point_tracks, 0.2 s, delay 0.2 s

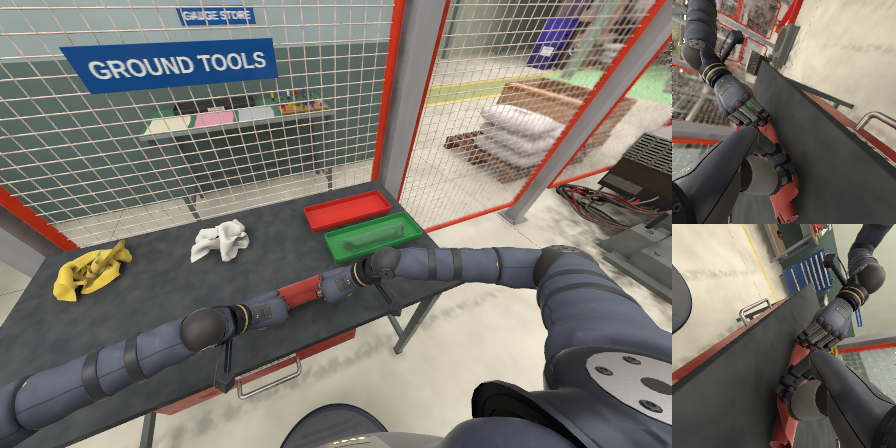R -14 201 651, -23 34 91, -89 31 -34, 0, tips 12 51 120, 21 55 126, 3 57 127, -12 48 122, -27 50 109. L -161 244 609, -12 31 94, -96 22 -19, 0, tips 15 -40 125, 22 -52 126, 6 -49 126, -12 -47 122, -28 -49 109. Base. Head -15 45. Camera 1479, 0 -71 -71
0: (340.3, 289.2, 0.541)
1: (333.1, 290.7, 0.654)
2: (327.0, 293.5, 0.648)
3: (0.012, 0.051, 0.120)
4: (0.021, 0.055, 0.126)
5: (0.003, 0.057, 0.127)
6: (-0.012, 0.048, 0.122)
7: (-0.027, 0.050, 0.109)
10: (268.5, 316.6, 0.496)
11: (271.9, 313.8, 0.607)
12: (279.3, 311.6, 0.611)
13: (0.015, -0.040, 0.125)
14: (0.022, -0.052, 0.126)
15: (0.006, -0.049, 0.126)
16: (-0.012, -0.047, 0.122)
17: (-0.028, -0.049, 0.109)
base: (0.000, 0.000, 0.000)
head: (-0.260, 0.786)

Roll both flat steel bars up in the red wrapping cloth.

0: (340.2, 290.1, 0.546)
1: (333.1, 291.3, 0.659)
2: (327.0, 294.1, 0.653)
3: (0.019, 0.072, 0.108)
4: (0.019, 0.036, 0.117)
5: (0.005, 0.045, 0.120)
7: (-0.028, 0.050, 0.109)
10: (269.1, 317.1, 0.500)
11: (272.4, 314.2, 0.612)
12: (279.7, 312.0, 0.615)
13: (0.020, -0.078, 0.105)
14: (0.019, -0.031, 0.116)
15: (0.005, -0.037, 0.119)
head: (-0.259, 0.787)
